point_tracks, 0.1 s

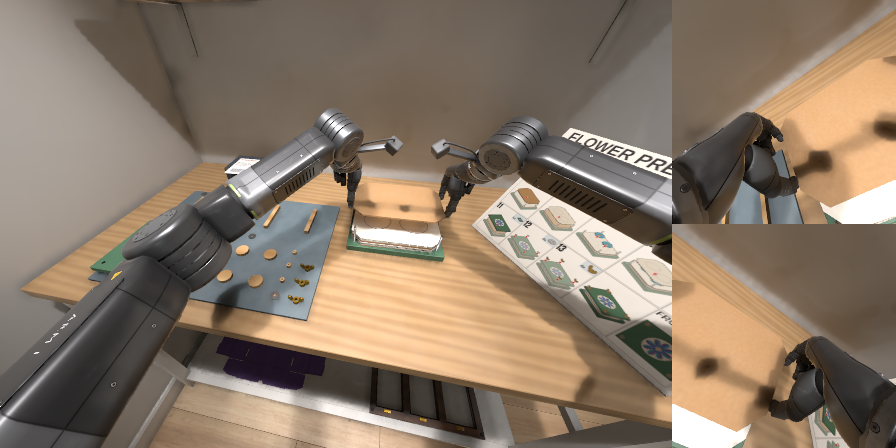R 277 -53 574, -6 74 67, 18 -65 74, 39, tips 12 10 124, 14 84 126, 6 44 73, -10 41 65, -21 39 58. L 48 -78 604, 6 76 65, -16 65 -74, 40, tips 12 -9 124, 14 -84 125, 6 -44 73, -10 -40 65, -21 -39 58. Base. Head 0 30. Camera 433, 0 -76 -65
0: (464.0, 158.8, 0.493)
1: (445.2, 209.5, 0.552)
2: (441.1, 196.0, 0.595)
3: (0.012, 0.010, 0.124)
4: (0.014, 0.084, 0.126)
5: (0.006, 0.044, 0.073)
6: (-0.010, 0.041, 0.065)
7: (-0.021, 0.039, 0.058)
10: (352.1, 151.0, 0.526)
11: (351.6, 200.4, 0.582)
12: (353.9, 188.1, 0.626)
13: (0.012, -0.009, 0.124)
14: (0.014, -0.084, 0.125)
15: (0.006, -0.044, 0.073)
16: (-0.010, -0.040, 0.065)
17: (-0.021, -0.039, 0.058)
base: (0.000, 0.000, 0.000)
head: (0.001, 0.517)

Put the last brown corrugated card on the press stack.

0: (464.0, 163.3, 0.487)
1: (444.9, 214.0, 0.545)
2: (440.8, 200.3, 0.588)
3: (0.015, 0.010, 0.124)
4: (0.016, 0.083, 0.125)
5: (0.006, 0.044, 0.072)
10: (353.3, 155.4, 0.520)
11: (352.9, 204.8, 0.576)
12: (355.3, 192.3, 0.619)
13: (0.015, -0.010, 0.124)
14: (0.014, -0.083, 0.126)
